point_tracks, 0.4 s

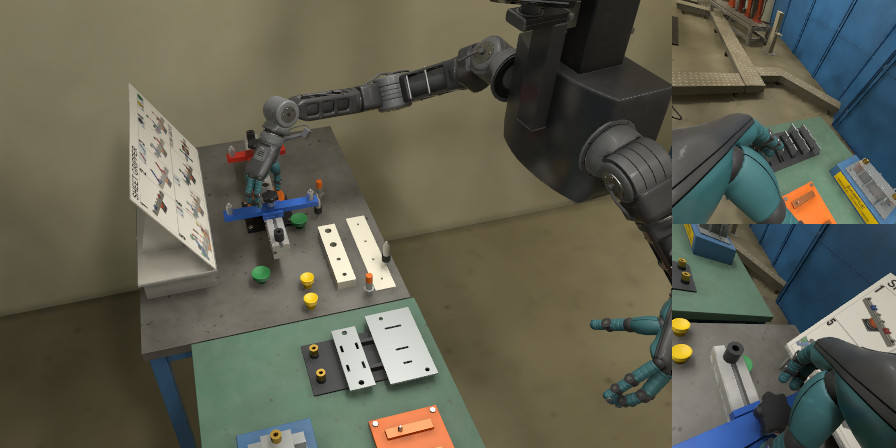R -183 -77 1666, 4 76 65, -59 54 -60, 68, tips 15 5 124, 24 88 125, 6 88 126, -10 41 66. L 414 208 967, -74 36 57, 5 -81 58, 96, tips 15 12 123, 21 -106 124, 4 -106 125, -13 -107 122. Base. Camera 1202, -3 -76 -65
0: (261.0, 156.4, 1.588)
1: (276.7, 185.3, 1.693)
2: (255.0, 202.5, 1.640)
3: (0.015, 0.005, 0.124)
4: (0.024, 0.088, 0.125)
5: (0.006, 0.088, 0.126)
6: (-0.010, 0.041, 0.066)
10: (686.8, 338.0, 0.899)
11: (597.0, 323.9, 1.001)
12: (612.1, 394.8, 0.934)
13: (0.015, 0.012, 0.123)
14: (0.021, -0.106, 0.124)
15: (0.004, -0.106, 0.125)
16: (-0.013, -0.107, 0.122)
base: (0.000, 0.000, 0.000)

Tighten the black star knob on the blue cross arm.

0: (261.6, 162.2, 1.568)
1: (277.5, 191.1, 1.673)
2: (255.4, 208.8, 1.620)
3: (0.015, 0.005, 0.125)
10: (686.8, 338.1, 0.899)
11: (596.9, 323.9, 1.000)
12: (612.0, 394.8, 0.933)
